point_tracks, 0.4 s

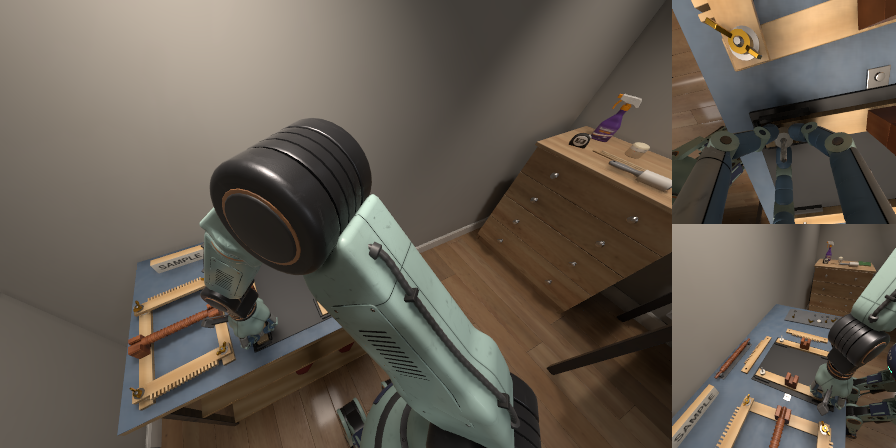R -209 292 647, 0 67 74, 29 -71 64, 15, tips 0 -15 146, 13 7 147, -14 8 146. Base. Camera 710, 0 -67 -74
0: (246.3, 312.8, 0.558)
1: (255.2, 336.5, 0.636)
2: (261.5, 323.7, 0.659)
3: (0.000, -0.015, 0.146)
4: (0.013, 0.007, 0.147)
5: (-0.014, 0.008, 0.146)
base: (0.000, 0.000, 0.000)

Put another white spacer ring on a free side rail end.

0: (246.3, 312.9, 0.559)
1: (254.9, 337.0, 0.635)
2: (261.8, 323.3, 0.660)
3: (0.000, -0.018, 0.146)
4: (0.015, 0.008, 0.147)
5: (-0.017, 0.010, 0.146)
